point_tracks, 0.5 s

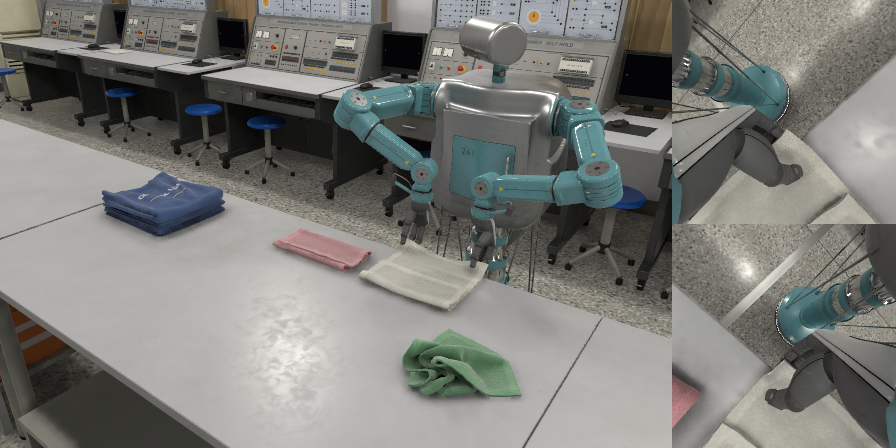R 210 57 1694, -40 90 -16, 46 35 82, 30, tips 16 22 124, 21 68 125, 4 66 126. L 385 115 1571, -41 90 -16, -46 -35 -81, 29, tips 16 -23 125, 21 -67 126, 4 -68 125. Base. Camera 1598, 0 -91 -42
0: (421.2, 206.0, 1.713)
1: (402.8, 239.6, 1.673)
2: (408.8, 245.0, 1.714)
3: (0.016, 0.022, 0.124)
4: (0.021, 0.068, 0.125)
5: (0.004, 0.066, 0.126)
10: (490.8, 225.4, 1.590)
11: (472.5, 262.0, 1.551)
12: (477.3, 267.3, 1.591)
13: (0.016, -0.023, 0.125)
14: (0.021, -0.067, 0.126)
15: (0.004, -0.068, 0.125)
base: (0.000, 0.000, 0.000)

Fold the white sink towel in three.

0: (421.7, 205.7, 1.716)
1: (404.4, 240.0, 1.682)
2: (408.4, 243.7, 1.710)
3: (0.015, 0.030, 0.124)
4: (0.021, 0.059, 0.125)
5: (0.004, 0.057, 0.125)
10: (491.2, 224.9, 1.592)
11: (473.9, 262.4, 1.561)
12: (476.8, 265.8, 1.586)
13: (0.015, -0.032, 0.125)
14: (0.021, -0.056, 0.126)
15: (0.004, -0.058, 0.125)
